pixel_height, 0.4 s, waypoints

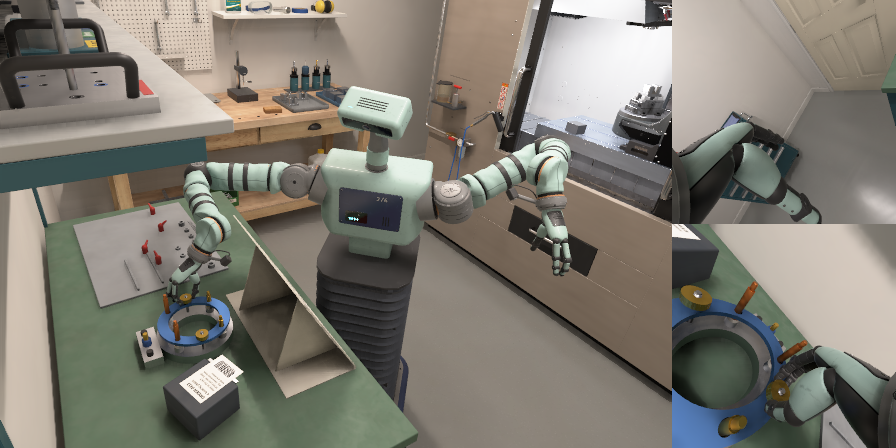R -364 806 965, 0 100 -1, -83 0 -56, 23, tips 13 22 104, 20 57 105, 6 58 105. L 514 578 876, 0 100 0, -19 0 98, 81, tips 13 10 103, 18 -89 104, 3 -90 105. Base. Camera 882, 2 50 87, 100 -5 0

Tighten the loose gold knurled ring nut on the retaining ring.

R186296075500449499506t500497500i500504500m500503500 L545258304500500500500 B500500500
